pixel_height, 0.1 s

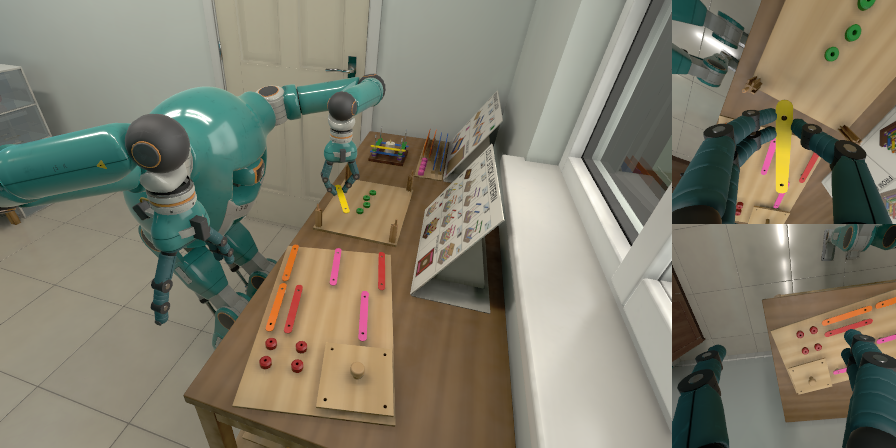R -215 415 426, 0 100 0, 38 0 93, 126, tips 0 -75 146, 12 74 147, -12 74 147. L 23 513 919, 0 100 -1, 99 0 14, 13, tips 0 16 145, 12 -15 146, -12 -15 147. Base. Camera 666, 2 57 82, 100 -3 0

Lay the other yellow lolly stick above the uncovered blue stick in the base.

R195281251500500500500 L347180154501489500487t500492497i500507498m500506497
